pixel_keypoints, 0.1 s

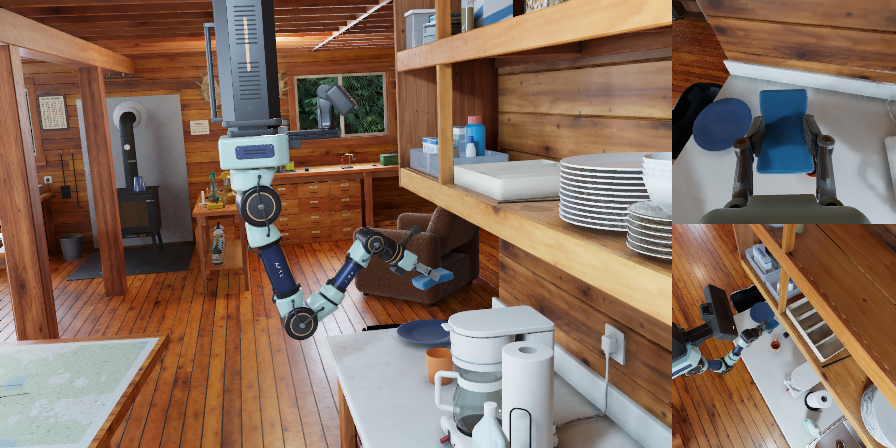R 286 151 1991, 80 44 42, 39 15 -91, 48. Base. Camera 1751, -5 -98 -19

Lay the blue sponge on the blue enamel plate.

R564555526588577523598583529
